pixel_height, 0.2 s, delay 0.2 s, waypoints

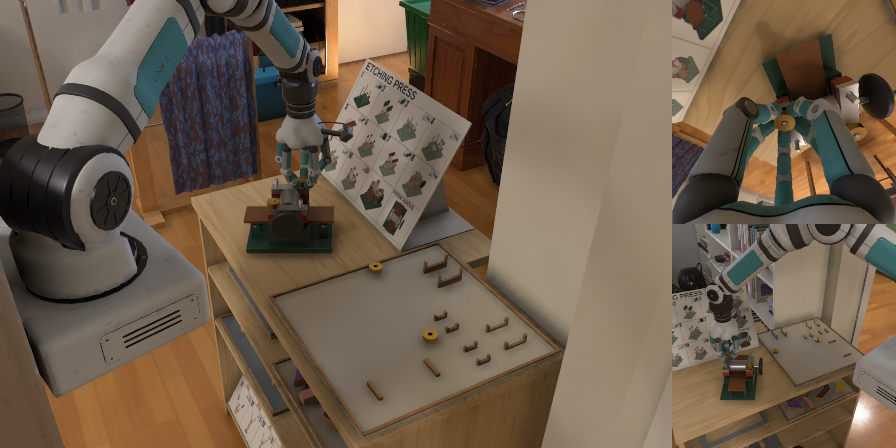R -73 717 1260, 0 100 0, -97 0 -25, 24, tips 0 -18 147, 18 -6 148, 12 16 147, -12 17 147, -19 -5 148. Base. Camera 842, 0 55 83, 100 1 0

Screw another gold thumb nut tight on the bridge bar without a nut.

R302177124500598500482t500509495i487506491m491489493r508489492l513502492 B500500500
